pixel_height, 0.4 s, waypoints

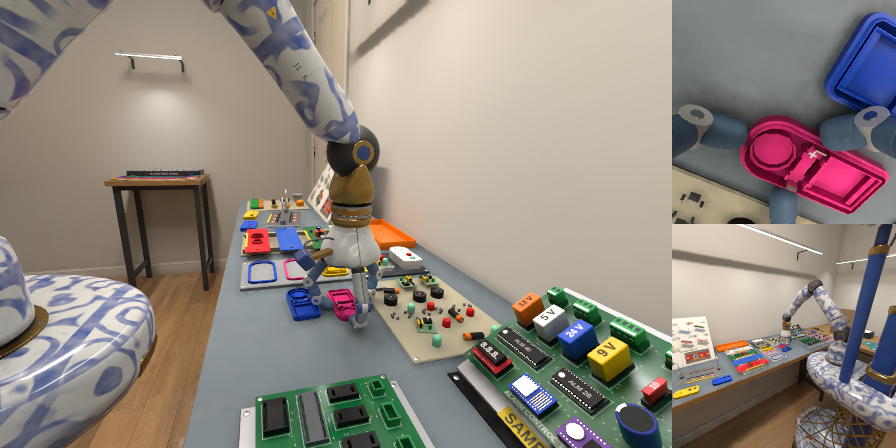R 25 263 437, 1 100 0, -26 0 97, 48, tips 0 -33 135, 28 16 134, -28 15 133. Base. Camera 265, 0 26 97, 100 -2 0

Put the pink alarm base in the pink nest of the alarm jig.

R347301019500506500484t500502500i495498498m505498498 B500500500
